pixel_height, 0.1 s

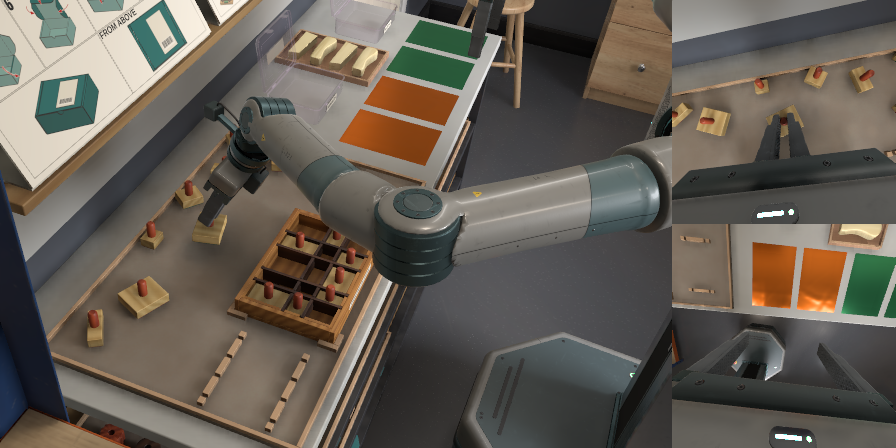R 358 692 1377, 0 100 0, 41 0 91, 128. L -151 870 984, -39 90 17, 40 0 92, 13. Base. Camera 953, 5 66 75, 100 -8 0

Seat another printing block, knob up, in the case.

R484035261500500500500 L222196122499474500487 B500500500
